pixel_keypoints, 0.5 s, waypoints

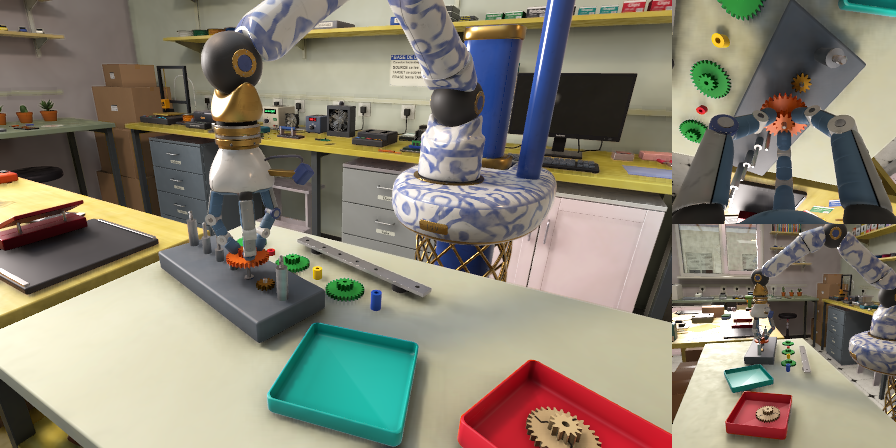R -132 33 579, -1 93 36, -67 26 -69, 21, tips 0 -18 146, 16 9 145, -17 10 145. Camera 327, 1 -93 -36

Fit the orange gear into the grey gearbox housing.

R407444519419554508405562527t500506497i493495496m506496497
